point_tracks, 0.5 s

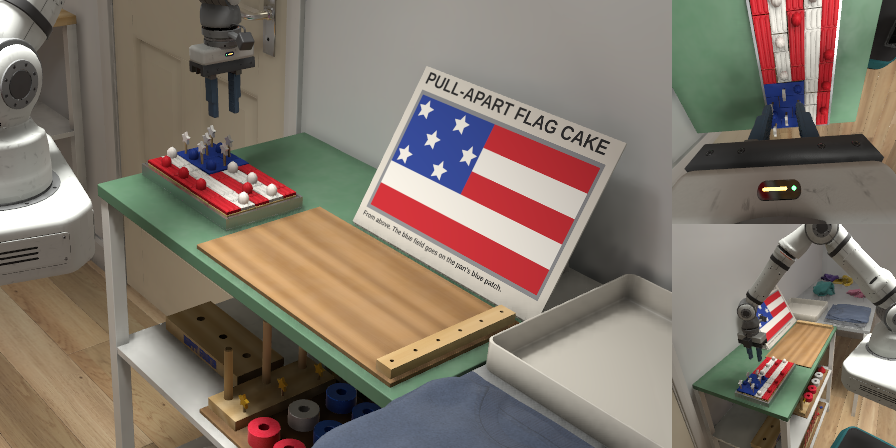R -206 -213 1861, -2 91 42, -78 25 -58, 34. Base. Camera 803, 5 -89 -45
0: (220.8, 42.7, 1.811)
1: (234.9, 104.4, 1.876)
2: (210.4, 109.8, 1.845)
base: (0.000, 0.000, 0.000)

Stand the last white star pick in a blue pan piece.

0: (226.3, 27.7, 1.783)
1: (238.7, 90.3, 1.852)
2: (213.9, 95.4, 1.821)
